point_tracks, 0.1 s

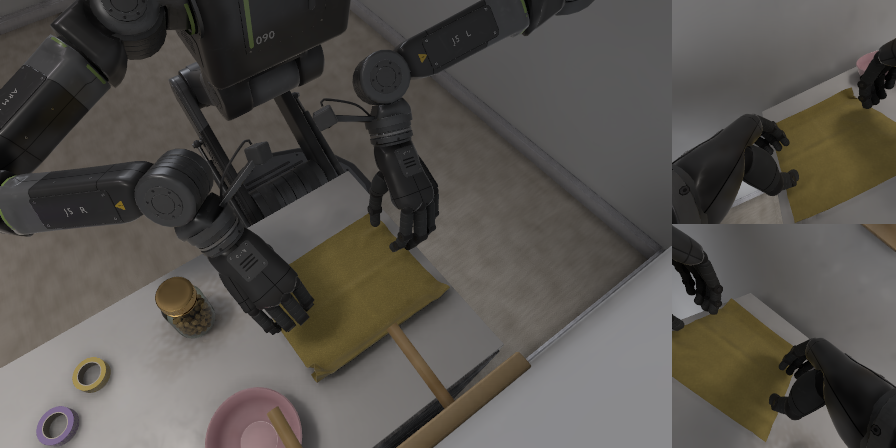R -68 99 647, 16 46 87, 69 58 -43, 39, tips 15 20 124, 21 74 125, 4 73 125, -13 74 121, -28 76 109. L 78 11 695, -15 70 70, -57 -64 52, 39, tips 15 -20 124, 21 -74 125, 4 -74 125, -13 -74 121, -28 -76 109. Camera 660, -3 -52 -85
0: (261.8, 259.4, 0.542)
1: (274.1, 279.6, 0.659)
2: (300.8, 306.2, 0.634)
3: (0.015, 0.020, 0.124)
4: (0.021, 0.074, 0.125)
5: (0.004, 0.073, 0.125)
6: (-0.013, 0.074, 0.121)
7: (-0.028, 0.076, 0.109)
10: (406.6, 168.5, 0.611)
11: (374.3, 217.7, 0.711)
12: (398.3, 242.7, 0.680)
13: (0.015, -0.020, 0.124)
14: (0.021, -0.074, 0.125)
15: (0.004, -0.074, 0.125)
16: (-0.013, -0.074, 0.121)
17: (-0.028, -0.076, 0.109)

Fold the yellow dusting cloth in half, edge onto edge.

0: (261.6, 262.2, 0.561)
1: (273.0, 280.3, 0.679)
2: (299.4, 306.3, 0.654)
4: (0.021, 0.073, 0.125)
5: (0.004, 0.074, 0.125)
6: (-0.013, 0.073, 0.122)
10: (401.5, 172.4, 0.629)
11: (370.3, 219.4, 0.729)
12: (393.4, 244.1, 0.699)
17: (-0.028, -0.075, 0.110)
